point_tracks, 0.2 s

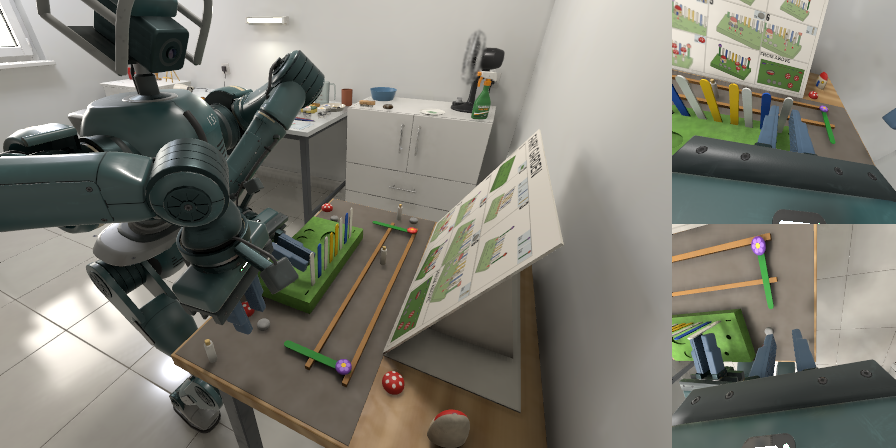R -114 118 412, 6 74 67, -33 65 -69, 24. L -56 63 552, 87 45 -21, -43 48 -76, 16. Base. Camera 432, 0 -84 -54
0: (221.0, 250.7, 0.332)
1: (257.1, 299.0, 0.427)
2: (239.6, 327.2, 0.397)
10: (248.4, 228.0, 0.577)
11: (298.0, 264.5, 0.538)
12: (308.5, 252.9, 0.565)
base: (0.000, 0.000, 0.000)

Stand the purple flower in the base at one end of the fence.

0: (280.2, 265.9, 0.343)
1: (291.9, 312.3, 0.437)
2: (275.7, 339.0, 0.406)
10: (253.8, 209.9, 0.579)
11: (300.8, 249.9, 0.541)
12: (313.5, 236.9, 0.574)
